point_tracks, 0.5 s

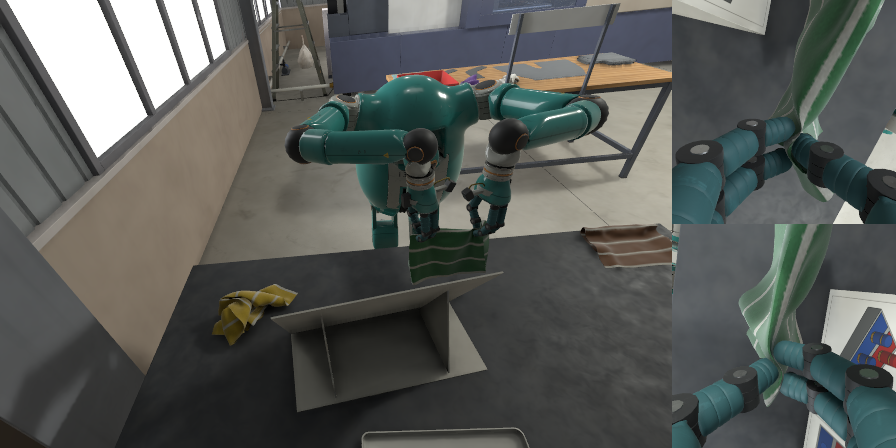R 211 25 807, 19 77 61, 33 53 -78, 0, tips 0 -12 143, 12 2 145, -12 3 145. L 354 14 806, 1 82 57, -34 -54 77, 0, tips 0 12 144, 12 -1 145, -12 -1 144. Base. Camera 720, -9 -79 -61
0: (420.0, 192.7, 0.734)
1: (419.2, 231.1, 0.815)
2: (423.6, 235.6, 0.799)
3: (0.000, -0.012, 0.143)
4: (0.012, 0.002, 0.145)
5: (-0.012, 0.003, 0.145)
10: (492.4, 185.4, 0.738)
11: (476.9, 226.6, 0.814)
12: (482.4, 231.1, 0.799)
13: (0.000, 0.012, 0.144)
14: (0.012, -0.001, 0.145)
15: (-0.012, -0.001, 0.144)
base: (0.000, 0.000, 0.000)

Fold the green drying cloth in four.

3: (0.000, 0.010, 0.131)
4: (0.012, -0.017, 0.135)
5: (-0.012, -0.014, 0.135)
10: (492.6, 185.4, 0.737)
11: (477.0, 226.6, 0.814)
12: (482.5, 231.1, 0.799)
13: (0.000, -0.012, 0.130)
14: (0.012, 0.019, 0.134)
15: (-0.012, 0.016, 0.135)
base: (-0.012, -0.083, 0.000)
